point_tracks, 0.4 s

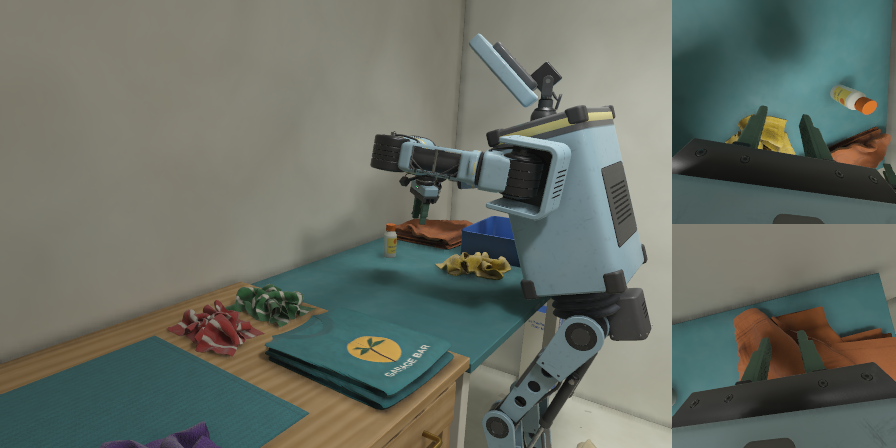R 348 -52 2222, -39 77 51, 63 -18 76, 37. L 278 -20 1737, -10 93 36, -26 -37 89, 46. Base. Camera 1381, 2 -97 -24
0: (430.0, 188.4, 2.161)
1: (413.0, 211.9, 2.201)
2: (419.7, 209.7, 2.244)
10: (423.9, 182.6, 1.693)
11: (414.2, 213.4, 1.766)
12: (422.2, 220.5, 1.707)
base: (0.000, 0.000, 0.000)

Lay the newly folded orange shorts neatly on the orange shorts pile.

0: (439.3, 186.5, 2.202)
1: (422.7, 209.9, 2.241)
2: (429.1, 207.9, 2.284)
10: (423.9, 182.5, 1.693)
11: (414.3, 213.4, 1.766)
12: (422.2, 220.5, 1.707)
